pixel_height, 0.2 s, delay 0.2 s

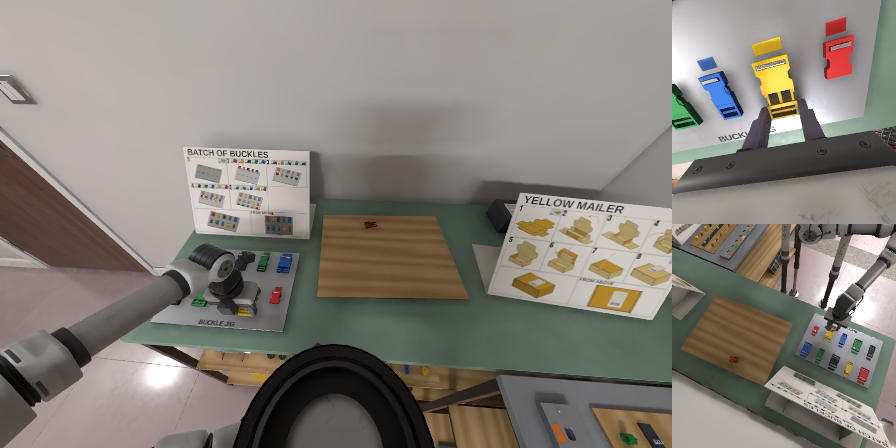R -245 599 246, 0 100 -1, 100 0 -8, 37. Base. Camera 626, 0 73 69, 100 0 0

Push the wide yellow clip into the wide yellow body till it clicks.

R247302026500500500490 B500500500
